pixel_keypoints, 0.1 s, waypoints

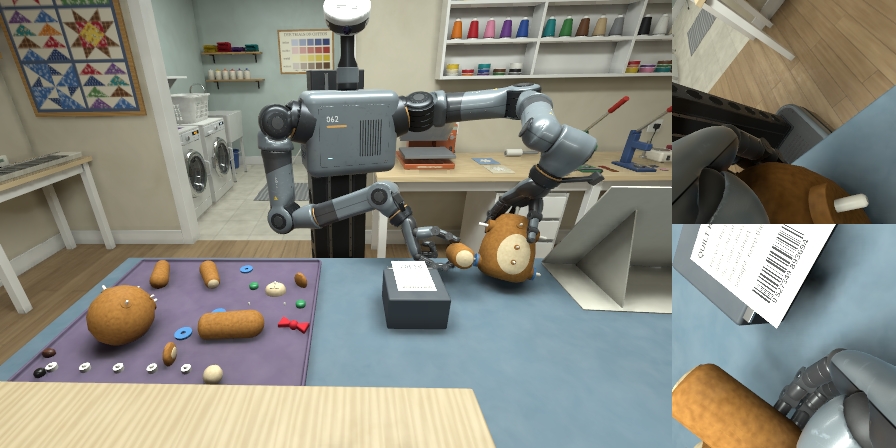R 281 69 799, 96 22 -19, -21 98 6, 43, tips 18 17 124, 26 77 125, 6 76 124, -14 43 57. L 430 26 784, -23 97 5, 20 10 -97, 96, tips 12 9 122, 29 -101 124, 6 -105 125, -17 -99 121. Base. Camera 469, -2 -91 -42

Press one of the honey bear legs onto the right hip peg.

R565527494617530495612558495t506549479i498474493m500477492r500499500 L688451504690528517660518498t507442497i498532502m500520500r500505501 B500500499
